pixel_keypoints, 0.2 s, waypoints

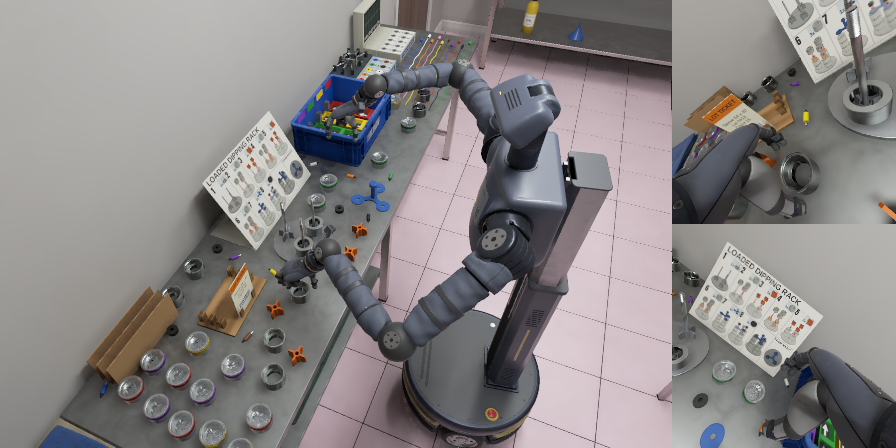R 21 -304 1705, 1 74 67, -95 -20 24, 76, tips 15 2 125, 24 92 126, 6 92 126, -10 40 66, -21 39 60. L -113 181 1513, 4 67 74, 98 13 -18, 80, tips 15 1 125, 24 -94 126, 6 -94 125, -10 -40 66, -21 -39 60. Base. Camera 1305, -4 -67 -74

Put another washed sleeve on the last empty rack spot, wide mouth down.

R505321500517371501493365499t500500500i500501500m500500500r500500500l499500500 L459554507476593507448587506t500499500i500502500m500502500r500500500l500500500
